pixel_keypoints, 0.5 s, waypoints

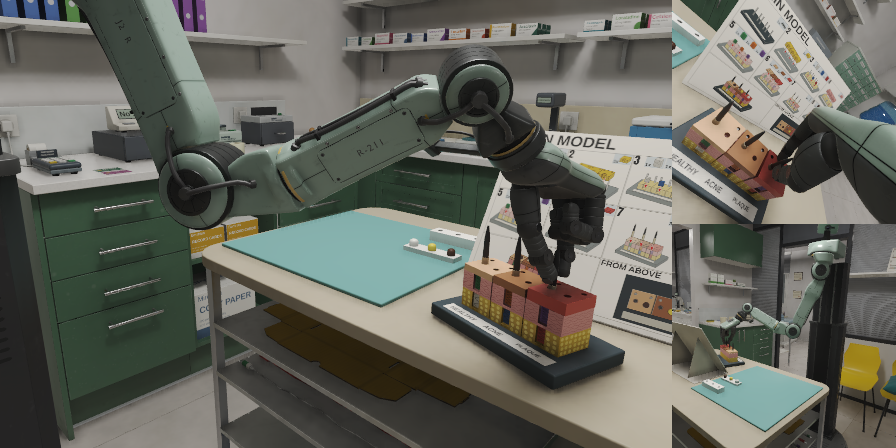R 278 53 641, 15 98 14, 88 -20 44, 0, tips 20 43 149, 22 69 151, 8 54 76, -13 51 67. Base. Camera 347, 1 -96 -27

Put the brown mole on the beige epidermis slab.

R709420500707566494728556506t500488500i498513500m499498511r500497511 B500500500
